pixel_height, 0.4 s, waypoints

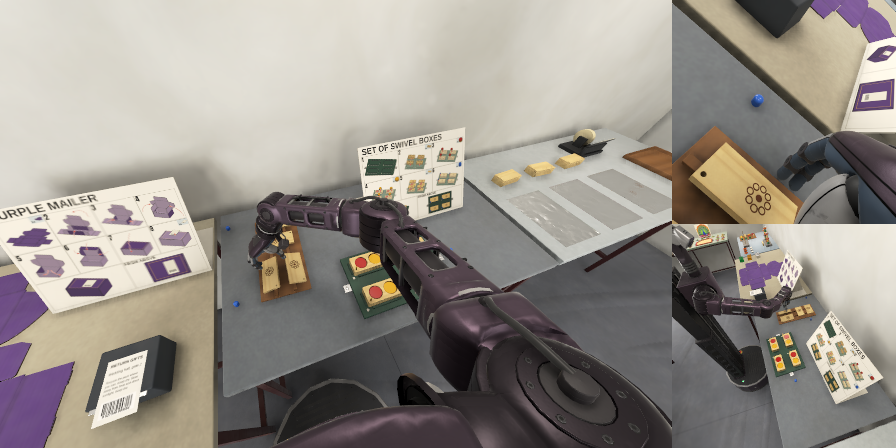R -193 573 353, 23 97 7, -93 24 -26, 61, tips 12 2 105, 20 76 105, 5 76 105, -8 34 55, -18 33 50. Base. Camera 646, 0 76 66, 100 0 0

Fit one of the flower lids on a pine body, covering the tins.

R268272035500501500499t500501500i500500500m501500500r500500500l500500500 B500500500
